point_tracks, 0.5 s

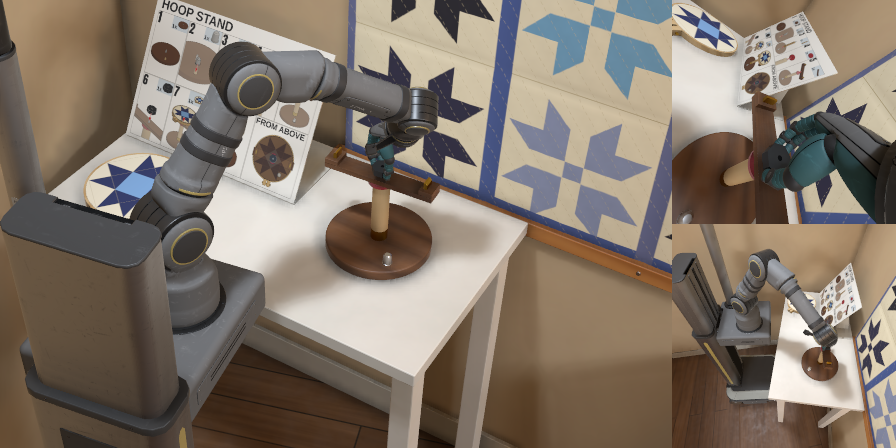R 82 -102 1986, 0 75 66, -35 -62 70, 30, tips 13 16 105, 20 58 105, 5 59 105. Base. Camera 1425, 1 -75 -66
0: (382.9, 110.3, 1.907)
1: (386.4, 173.9, 1.969)
2: (375.8, 157.6, 2.004)
3: (0.013, 0.016, 0.105)
4: (0.020, 0.058, 0.105)
5: (0.005, 0.059, 0.105)
base: (0.000, 0.000, 0.000)

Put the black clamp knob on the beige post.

0: (384.3, 110.9, 1.908)
1: (375.0, 171.1, 1.976)
2: (387.6, 162.4, 1.996)
3: (0.015, 0.034, 0.101)
4: (0.019, 0.051, 0.104)
5: (0.005, 0.052, 0.103)
